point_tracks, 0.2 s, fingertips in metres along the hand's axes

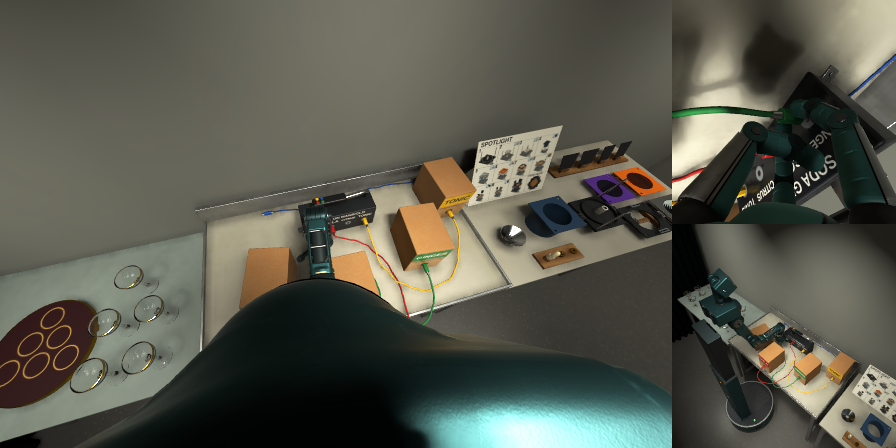R -73 58 902, -14 4 99, -25 -97 0, 24, tips 0 30 106, 14 8 153, -13 7 152. Base. Camera 1708, 0 -51 -86
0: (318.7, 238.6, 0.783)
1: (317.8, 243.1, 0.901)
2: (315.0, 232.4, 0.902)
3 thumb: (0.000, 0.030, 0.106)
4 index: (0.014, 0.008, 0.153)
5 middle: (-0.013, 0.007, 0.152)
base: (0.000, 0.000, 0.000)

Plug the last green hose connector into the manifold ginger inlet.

0: (318.2, 236.5, 0.787)
1: (316.9, 239.5, 0.906)
2: (315.1, 232.4, 0.906)
4 index: (-0.002, -0.001, 0.144)
5 middle: (0.003, -0.001, 0.143)
